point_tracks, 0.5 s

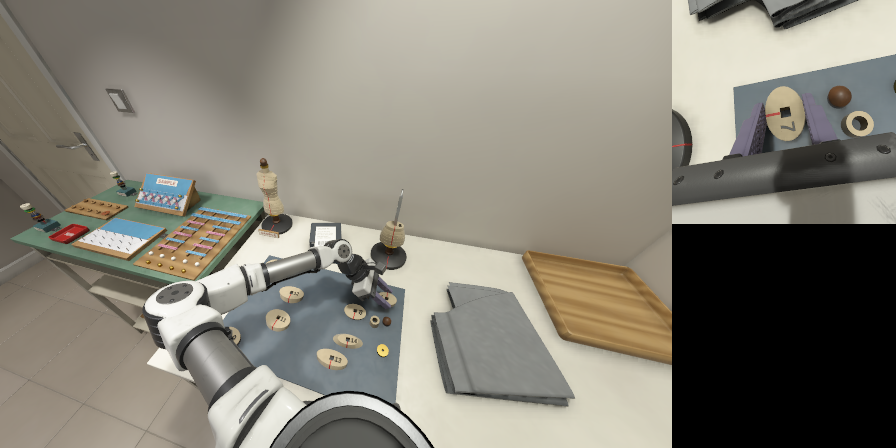R 155 224 683, 68 66 31, -27 62 -74, 41. Base. Head 9 40. Camera 652, 0 -76 -65
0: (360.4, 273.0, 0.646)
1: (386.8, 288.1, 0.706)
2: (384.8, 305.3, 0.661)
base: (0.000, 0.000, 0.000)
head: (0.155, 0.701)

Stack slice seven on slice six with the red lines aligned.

0: (365.2, 260.6, 0.584)
1: (386.1, 267.0, 0.675)
2: (393.9, 280.7, 0.637)
